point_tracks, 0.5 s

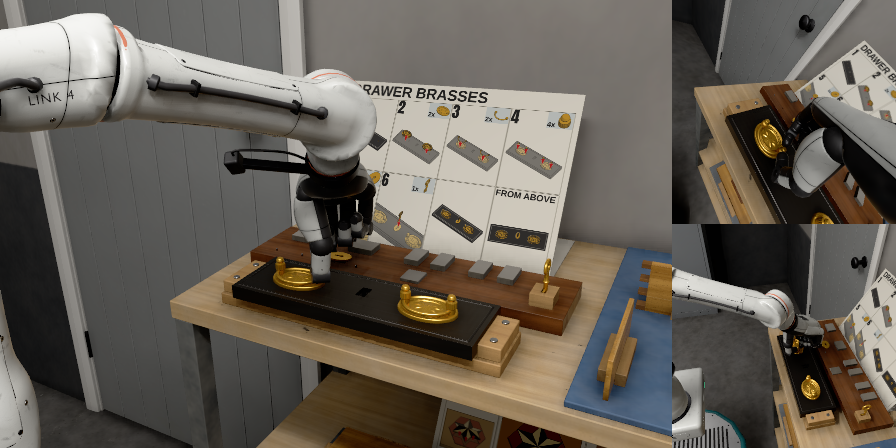R -22 72 944, 3 93 36, -3 -36 93, 3, tips 25 49 155, 25 83 157, 9 63 102, -14 58 91, -30 57 82. Base. Camera 471, -3 -93 -37
0: (316.1, 193.4, 0.901)
1: (319.6, 277.1, 0.934)
2: (319.5, 270.0, 0.955)
3: (0.025, 0.049, 0.155)
4: (0.025, 0.083, 0.157)
5: (0.009, 0.063, 0.102)
6: (-0.014, 0.058, 0.091)
7: (-0.030, 0.057, 0.082)
base: (0.000, 0.000, 0.000)

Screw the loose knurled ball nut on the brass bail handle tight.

0: (316.1, 193.2, 0.901)
1: (319.7, 276.3, 0.935)
2: (319.6, 270.2, 0.954)
3: (0.010, 0.057, 0.155)
4: (0.038, 0.076, 0.157)
5: (0.009, 0.063, 0.101)
